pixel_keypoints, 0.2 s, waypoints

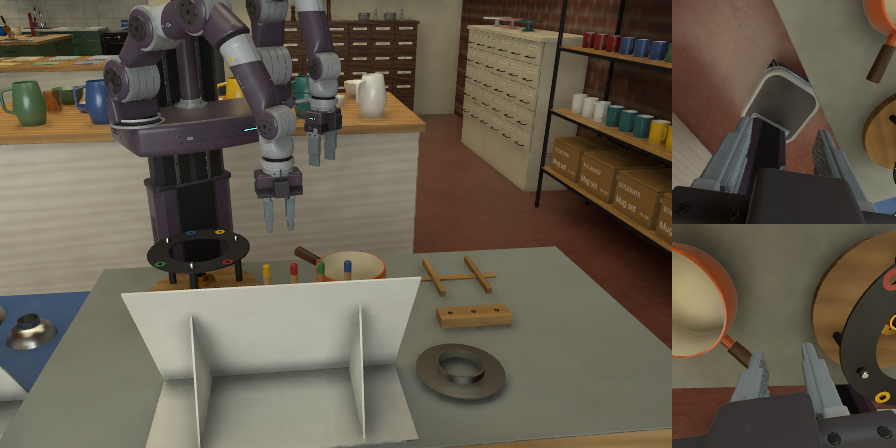R -122 1 1213, -1 92 40, -96 10 -25, 34. L -35 -167 1411, -3 92 39, -53 31 -79, 60. Base. Camera 645, -1 -92 -38

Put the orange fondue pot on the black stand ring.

R476419528490495520466496531 L515308528504382530519372529 B500499500
